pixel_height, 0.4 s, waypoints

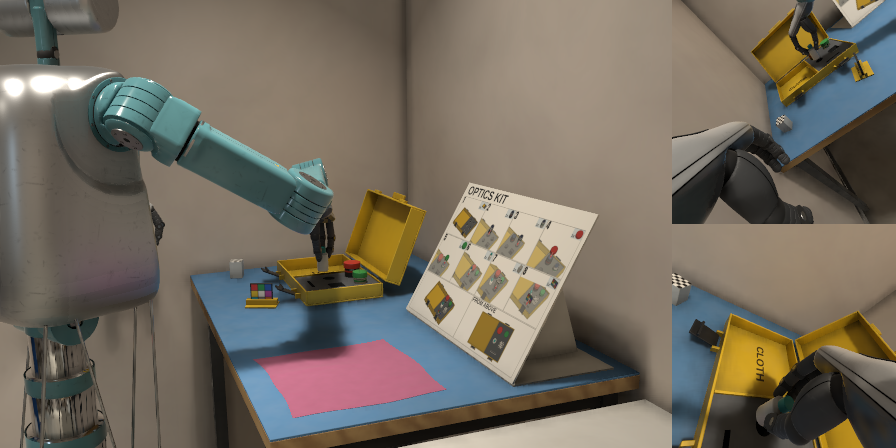R -46 388 1625, -1 100 0, 29 1 96, 19, tips 15 31 124, 21 64 125, 4 65 125. L -481 357 1678, 0 100 0, -87 0 -49, 56, tips 15 -11 124, 21 -82 125, 4 -82 125. Base. Camera 480, -1 19 98, 100 3 0

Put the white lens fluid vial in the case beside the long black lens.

R326256084500500500485t500507498i500495499m500497499 L140241123t500500500i500501500m500500500 B500500500
